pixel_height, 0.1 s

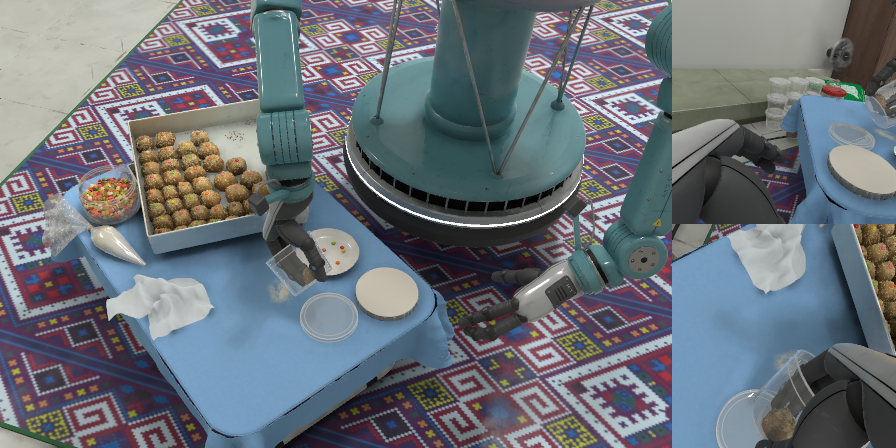R -25 770 643, 51 73 -46, -54 68 49, 30, tips 15 24 124, 21 68 125, 4 70 126. L 235 814 633, -63 66 41, 54 0 84, 95, tips 15 8 124, 21 -102 125, 4 -102 126. Camera 851, 1 72 70, 100 -2 0

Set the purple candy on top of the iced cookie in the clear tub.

R313272083500500500485t500505499i500498500m500497499 L483299038500500500499t500500501i500500500m500501500
